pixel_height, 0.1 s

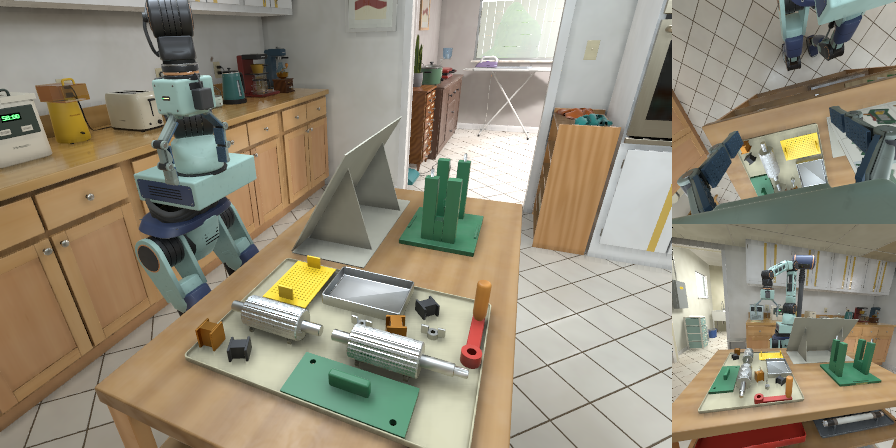R -285 246 755, 0 100 0, 41 0 91, 138. Base. Camera 487, -1 44 90, 100 3 0

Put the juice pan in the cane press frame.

R209174237500495500460
